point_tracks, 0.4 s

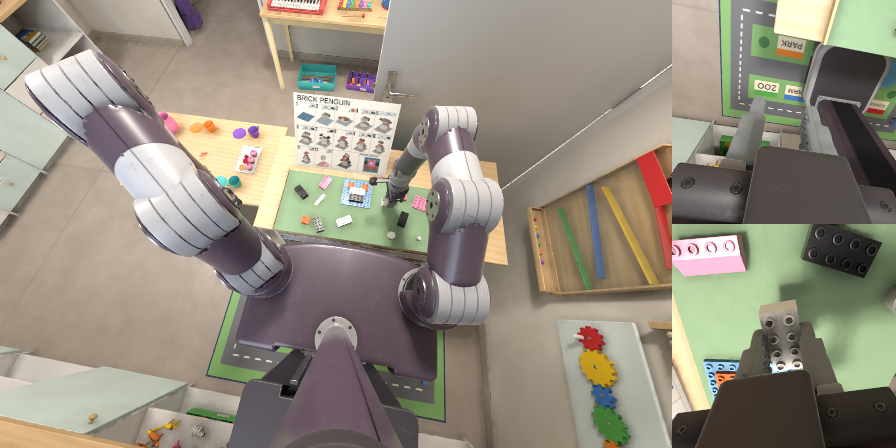R 220 -95 919, 1 37 93, 6 93 -37, 30. L -335 -26 746, 0 36 93, 99 16 -6, 36. Base. Camera 895, 0 -36 -93
0: (395.9, 184.5, 0.808)
1: (387.7, 194.5, 0.929)
2: (389.5, 205.4, 0.910)
10: (216.6, 198.5, 0.634)
11: (242.4, 216.6, 0.744)
12: (226.4, 214.0, 0.748)
base: (0.000, 0.000, 0.000)

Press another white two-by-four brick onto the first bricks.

0: (366.7, 171.4, 0.826)
1: (363.1, 185.9, 0.942)
2: (362.6, 190.0, 0.934)
10: (216.5, 198.5, 0.635)
11: (242.3, 216.6, 0.745)
12: (226.3, 214.1, 0.748)
